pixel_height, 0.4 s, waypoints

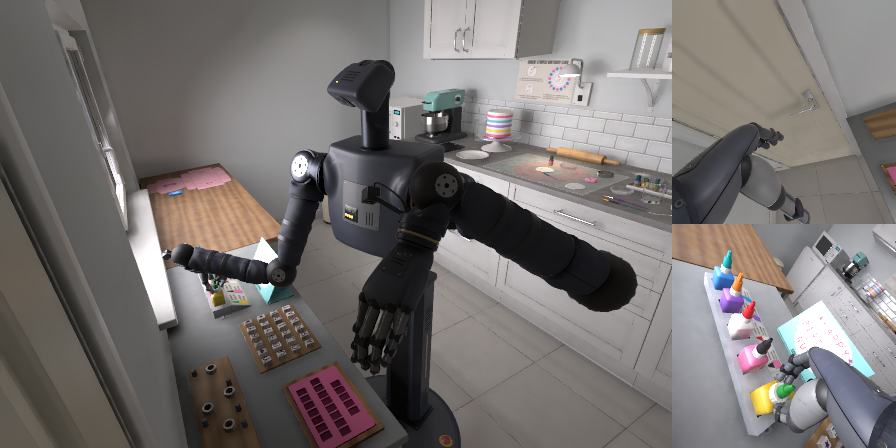R -488 759 1115, 0 100 0, 41 0 91, 30, tips 10 24 123, 24 69 125, 7 70 125, -10 43 56, -22 42 51. L 44 386 424, 0 100 0, 67 0 74, 96, tips 15 12 123, 21 -106 124, 4 -106 125, -13 -107 122, -28 -104 102. Base. Camera 860, -3 44 90, 100 7 0

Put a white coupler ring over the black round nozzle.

R215286101500420500517t504491501i500508500m500508500r500498508l500498506 L384331474 B500500500
